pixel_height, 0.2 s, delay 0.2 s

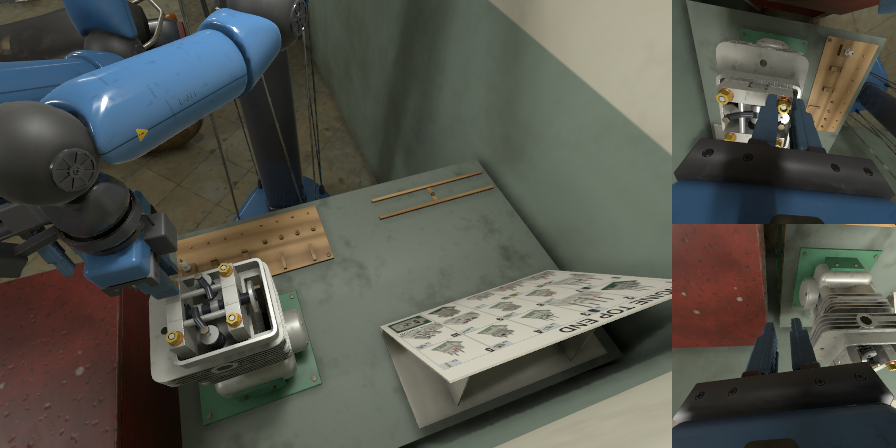R -367 439 222, 22 91 -36, 85 0 52, 20. L -218 407 179, 0 100 0, -28 0 96, 19. Base. Camera 714, 0 84 54, 100 -1 0

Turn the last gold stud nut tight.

R076259274 L163278306500500500491 B500500500
